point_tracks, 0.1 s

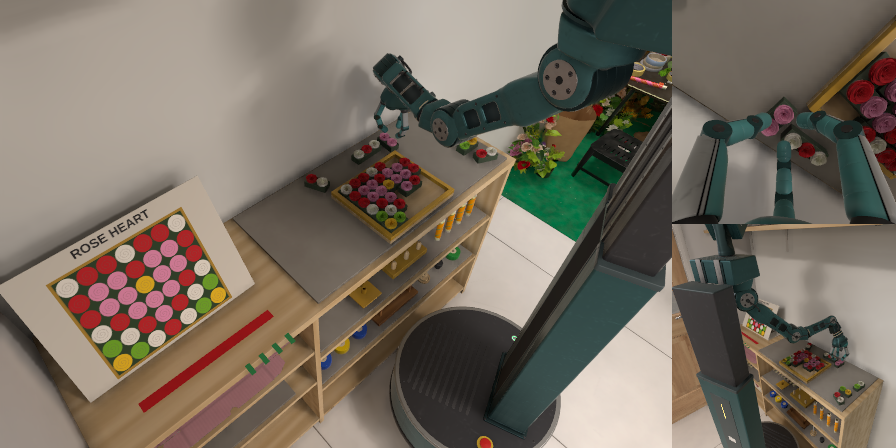R 176 -288 1418, 0 65 76, -59 61 -53, 35, tips 0 -26 152, 22 13 152, -22 13 152. Base. Camera 1731, 0 -65 -76
0: (397.4, 93.5, 1.327)
1: (398.1, 123.2, 1.432)
2: (388.4, 132.3, 1.403)
3: (0.000, -0.026, 0.152)
4: (0.022, 0.013, 0.152)
5: (-0.022, 0.013, 0.152)
base: (0.000, 0.000, 0.000)

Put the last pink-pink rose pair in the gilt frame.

0: (396.7, 96.1, 1.334)
1: (397.4, 125.4, 1.440)
2: (387.8, 134.5, 1.411)
5: (-0.023, 0.013, 0.152)
